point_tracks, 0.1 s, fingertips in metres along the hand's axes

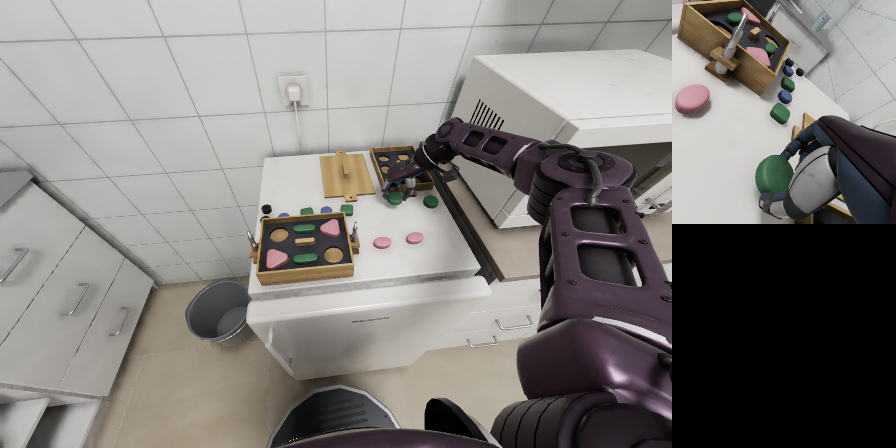R 161 -75 664, 0 64 77, -99 -8 7, 24, tips 13 13 104, 13 62 105, 5 37 58, -8 34 52, -17 33 47. Base. Camera 511, 0 -64 -77
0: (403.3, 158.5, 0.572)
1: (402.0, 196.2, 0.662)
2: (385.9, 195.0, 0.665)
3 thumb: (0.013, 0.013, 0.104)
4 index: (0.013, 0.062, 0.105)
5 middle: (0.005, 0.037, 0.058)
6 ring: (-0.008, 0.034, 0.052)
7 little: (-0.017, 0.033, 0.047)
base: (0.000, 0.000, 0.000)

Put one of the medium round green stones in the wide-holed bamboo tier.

0: (384.6, 154.6, 0.540)
1: (383.0, 194.1, 0.632)
2: (372.0, 194.2, 0.632)
3 thumb: (0.014, 0.026, 0.102)
4 index: (0.014, 0.051, 0.103)
5 middle: (0.005, 0.037, 0.056)
6 ring: (-0.008, 0.034, 0.051)
7 little: (-0.017, 0.033, 0.046)
